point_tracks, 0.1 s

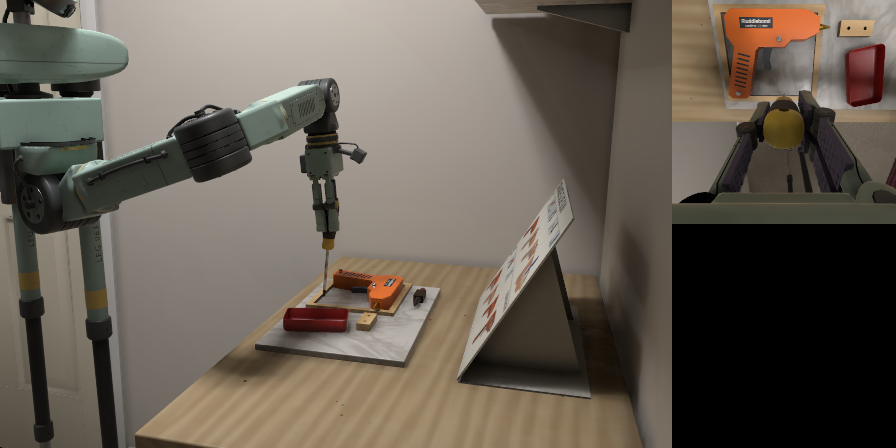R -11 -8 1353, 10 98 18, -29 20 -94, 31. Camera 449, 0 -98 -21
0: (323.6, 159.8, 1.332)
1: (333.3, 216.7, 1.377)
2: (325.7, 221.6, 1.329)

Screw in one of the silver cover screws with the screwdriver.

0: (322.9, 158.8, 1.332)
1: (325.3, 217.1, 1.366)
2: (322.3, 219.0, 1.347)
